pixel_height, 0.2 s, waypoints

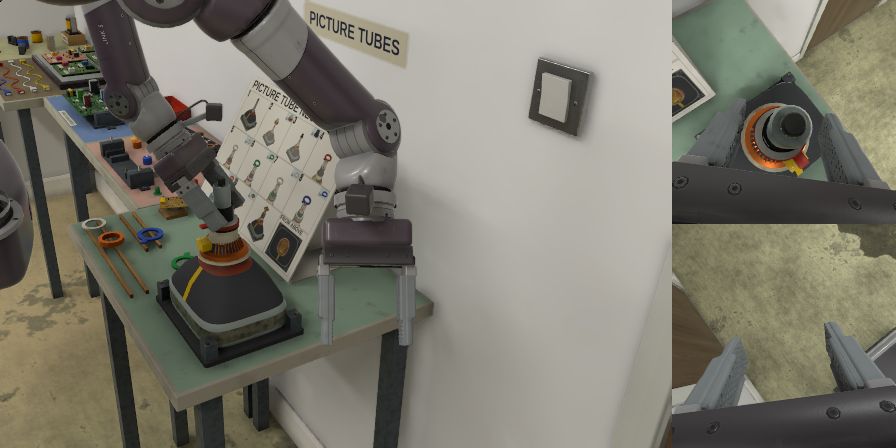R 48 443 595, 3 81 -59, -100 -1 -6, 74. L -158 486 965, 62 78 -14, -22 0 -97, 70. Base. Camera 690, 2 46 89, 100 -3 0

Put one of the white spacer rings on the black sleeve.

R365333247 L224210204500500500499 B500500500
